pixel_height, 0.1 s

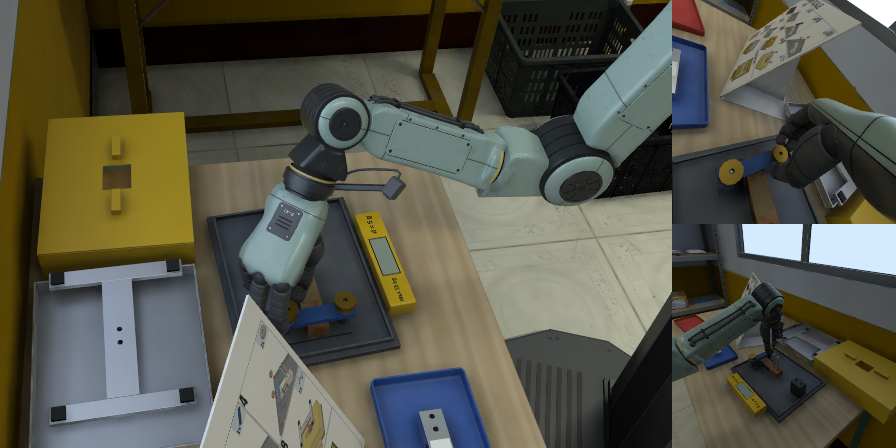R 3 875 645, 1 100 0, -52 0 -85, 31, tips 20 31 148, 31 82 150, 8 81 150, -13 51 69. Base. Camera 951, 6 74 67, 100 -8 0

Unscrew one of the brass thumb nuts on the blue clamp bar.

R287305075500535500501t499499500i500500500m500501500r500497508 B500500500
